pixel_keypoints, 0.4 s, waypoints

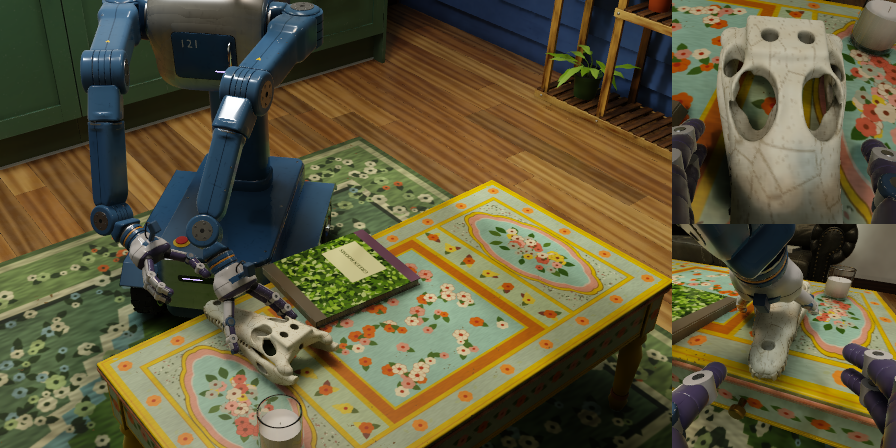R -321 126 1784, 75 59 -30, -57 34 -75, 97, tips 0 -57 145, 12 57 147, -12 57 147. L -151 217 1711, 51 85 -8, -70 36 -62, 126, tips 0 75 145, 12 -74 147, -12 -74 147. Camera 1181, 1 -83 -56

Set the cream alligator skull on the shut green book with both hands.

R330532492387567492347600489t500500500i500500500m500500500 L408594489410695489463648491i500500500m500500500
